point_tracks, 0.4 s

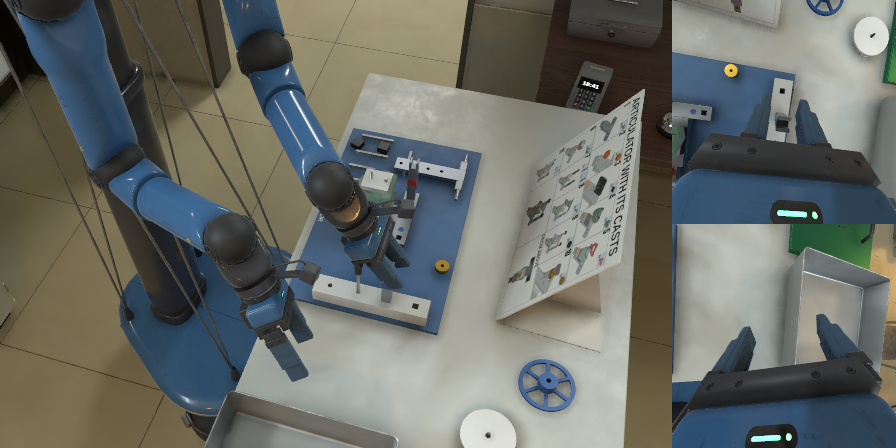R -57 202 1110, 43 81 39, -4 45 -89, 86. L 107 84 1236, 52 64 56, -30 75 -59, 37. Base. Camera 1157, -2 -62 -78
0: (262.9, 292.3, 1.064)
1: (301.8, 331.4, 1.158)
2: (295.8, 372.9, 1.063)
10: (361.8, 227.1, 1.169)
11: (392.1, 284.0, 1.219)
12: (400.3, 258.4, 1.252)
base: (0.000, 0.000, 0.000)

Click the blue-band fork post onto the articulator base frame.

0: (262.8, 292.4, 1.064)
1: (301.8, 331.5, 1.158)
2: (295.7, 373.0, 1.063)
10: (361.6, 232.3, 1.180)
11: (391.7, 288.6, 1.230)
12: (399.8, 263.1, 1.263)
